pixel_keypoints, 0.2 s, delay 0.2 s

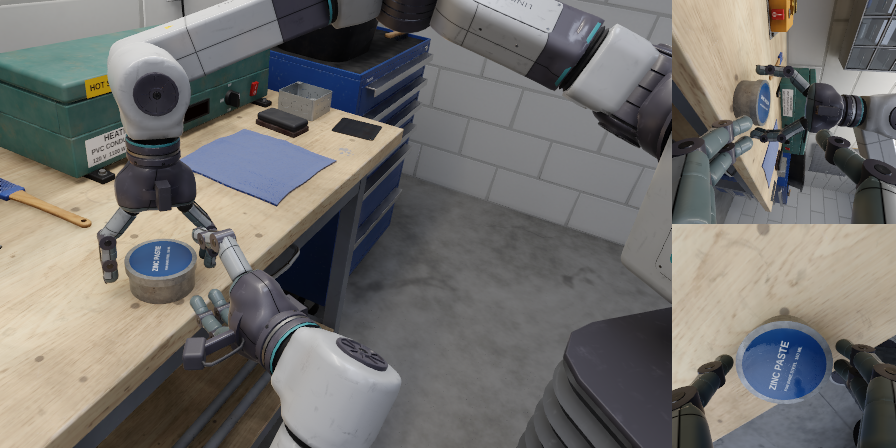R -230 50 676, -11 86 50, 87 -16 47, 106, tips 0 -62 145, 12 61 147, -12 61 147. L -145 53 573, -64 -35 68, 3 -90 -43, 65, tips 0 42 145, 12 -40 147, -12 -40 147. Camera 1366, 13 -84 -53

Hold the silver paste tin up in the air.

R325434557281561553373564490t500502500i500499500m500499500 L429646501367515499373619502t500500500i500500500m500500500
